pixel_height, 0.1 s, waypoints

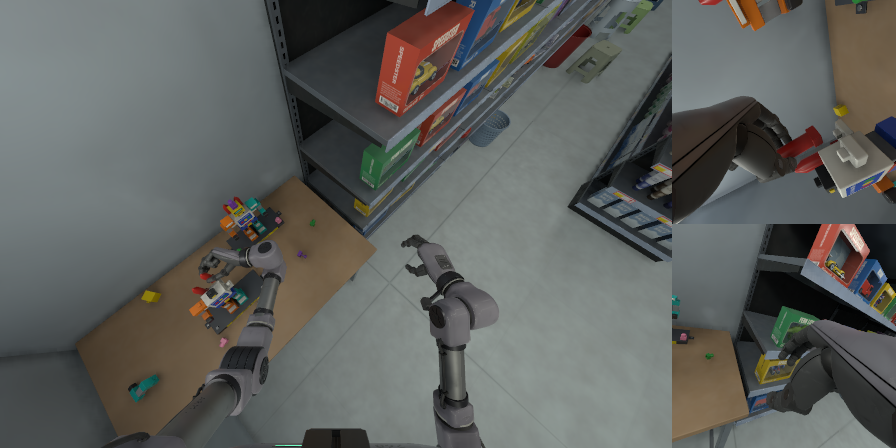R 215 649 184, -29 90 31, -7 -34 94, 50, tips 15 15 124, 23 79 125, 5 79 125, -11 40 66, -27 37 60. L -422 740 145, -70 18 -69, 70 0 -72, 17, tips 15 -30 124, 22 -63 125, 5 -61 125, -12 -43 56, -28 -39 51. Base. Head 0 66. Camera 980, 0 91 41, 100 0 0

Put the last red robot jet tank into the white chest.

R407255331499499499501t500500500i500500500r500500499l500500499 L208275231500499500486t501487496i499506498m500507497r500500501l500500500 B500500500
